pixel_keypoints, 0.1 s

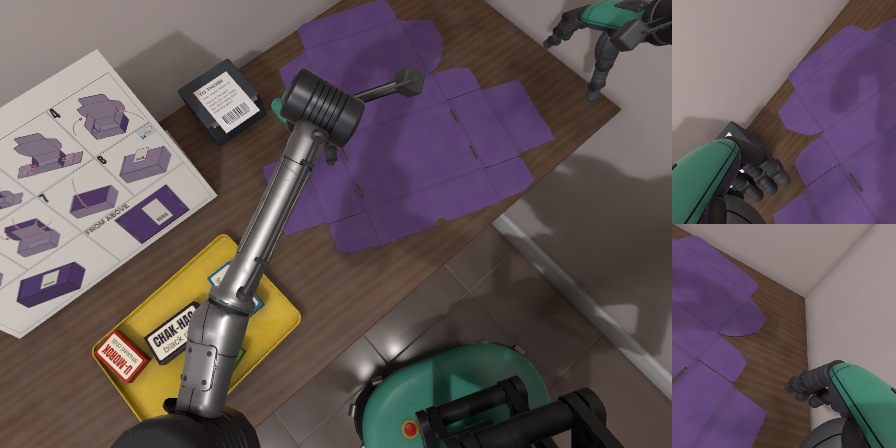R 376 -250 611, 4 34 94, -34 -88 34, 96, tips 15 -12 123, 21 106 124, 4 106 125, -13 107 122, -28 104 102. L -21 -130 584, 7 38 92, 34 86 -38, 59, tips 15 -10 124, 21 -84 125, 4 -84 125, -12 -85 122, -27 -87 109. Base. Camera 1449, -3 -31 -95

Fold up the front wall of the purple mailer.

R747154553725290546688214542t500500500 L442278559464388549450335545t500500500i500500500m500500500r500500500l499501500 B500500500
